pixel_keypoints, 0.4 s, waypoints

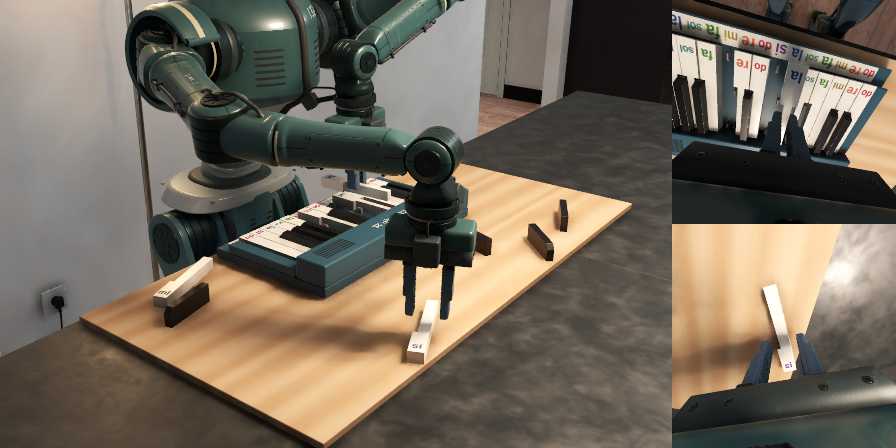R 120 109 1083, 0 92 39, 97 9 -22, 35. L 36 -75 1414, 3 92 39, 63 -32 71, 9. Base. Camera 587, -1 -92 -40

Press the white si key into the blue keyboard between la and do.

R593504507568625507609632507 L521340502525438499518444503 B500500500
